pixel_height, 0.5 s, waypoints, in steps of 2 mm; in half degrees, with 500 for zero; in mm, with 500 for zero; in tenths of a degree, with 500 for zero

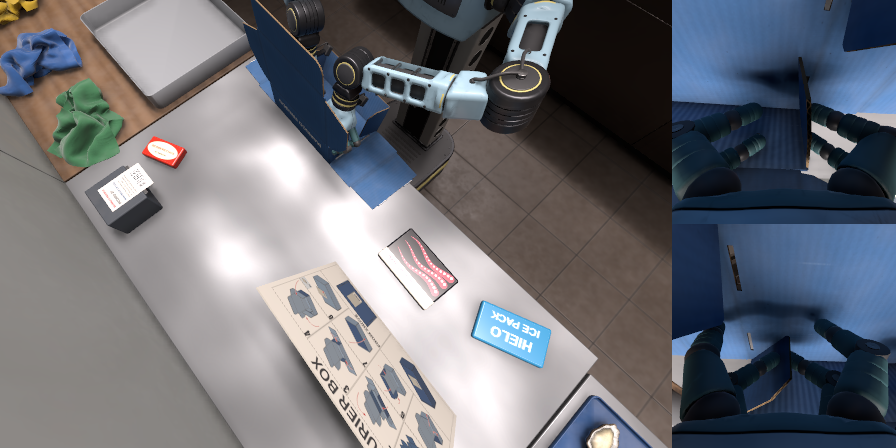R -111 727 623, -15 98 -12, 66 1 -75, 92, tips 19 -69 130, 19 39 129, -19 7 122, -19 -12 122. L -29 716 453, -25 94 -23, 68 1 -73, 37, tips 19 26 111, 19 -27 111, -19 -27 111, -19 30 114. Base. Camera 1577, -2 95 31, 100 2 0

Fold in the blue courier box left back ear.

R302094426500497500501t500500500i500500500m499492495r501515493 L335146431505500495495t500501501i500506498m500506497r500500501 B500500500
